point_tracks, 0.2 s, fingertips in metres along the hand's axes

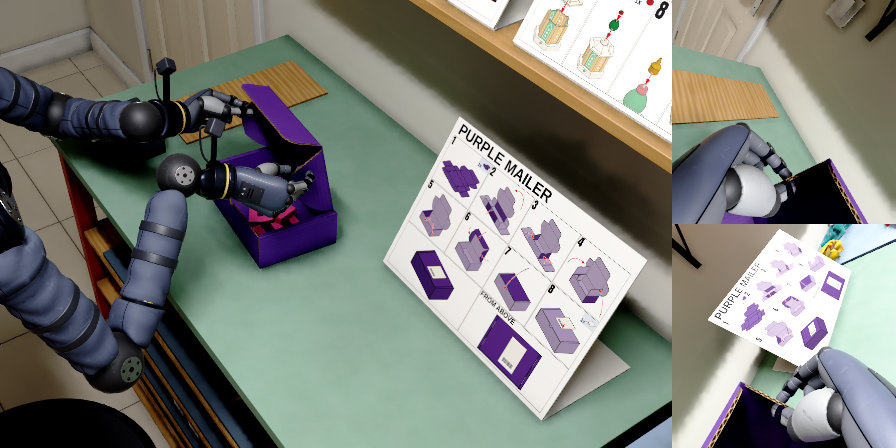R -58 -89 1604, 56 -31 77, 76 57 -33, 0, tips 16 44 123, 16 59 124, 6 44 64, -10 41 57, -22 41 51. L -161 -210 1740, 96 15 25, 14 49 -86, 0, tips 15 -44 123, 16 -58 124, 7 -45 63, -10 -42 57, -22 -41 51. Base. Camera 1182, -1 -75 -67
0: (257.6, 190.7, 1.512)
1: (297.1, 167.7, 1.607)
2: (305.8, 174.1, 1.601)
3 thumb: (0.016, 0.044, 0.123)
4 index: (0.016, 0.059, 0.124)
5 middle: (0.006, 0.044, 0.064)
6 ring: (-0.010, 0.041, 0.057)
7 little: (-0.022, 0.041, 0.051)
10: (184.2, 98.4, 1.710)
11: (248.8, 112.4, 1.731)
12: (248.1, 108.3, 1.749)
13 thumb: (0.015, -0.044, 0.123)
14 index: (0.016, -0.058, 0.124)
15 middle: (0.007, -0.045, 0.063)
16 ring: (-0.010, -0.042, 0.057)
17 little: (-0.022, -0.041, 0.051)
base: (0.000, 0.000, 0.000)

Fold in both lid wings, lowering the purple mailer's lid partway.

0: (249.6, 194.9, 1.525)
1: (290.9, 172.5, 1.619)
2: (299.2, 179.2, 1.612)
3 thumb: (0.017, 0.054, 0.119)
4 index: (0.018, 0.047, 0.120)
5 middle: (0.006, 0.045, 0.063)
6 ring: (-0.010, 0.042, 0.056)
10: (182.1, 108.8, 1.709)
11: (246.8, 121.4, 1.732)
12: (245.8, 117.3, 1.750)
13 thumb: (0.017, -0.058, 0.118)
14 index: (0.019, -0.043, 0.119)
15 middle: (0.006, -0.045, 0.063)
16 ring: (-0.011, -0.042, 0.056)
17 little: (-0.021, -0.041, 0.051)
